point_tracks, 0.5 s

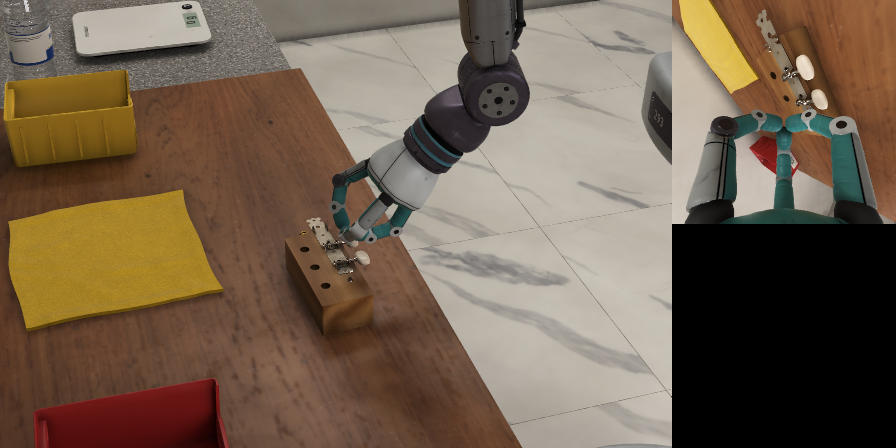R 9 10 1174, -64 65 41, 56 76 -32, 4, tips 0 -9 111, 8 5 111, -7 4 111. Camera 762, -1 -82 -57
0: (418.2, 157.4, 1.125)
1: (336.7, 223.8, 1.178)
2: (349.6, 241.2, 1.170)
3: (0.000, -0.009, 0.111)
4: (0.008, 0.005, 0.111)
5: (-0.007, 0.004, 0.111)

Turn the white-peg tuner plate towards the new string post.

0: (373.8, 128.8, 1.142)
1: (315.0, 206.8, 1.207)
2: (334.5, 219.2, 1.205)
3: (0.000, -0.010, 0.112)
4: (0.009, 0.005, 0.111)
5: (-0.008, 0.005, 0.111)
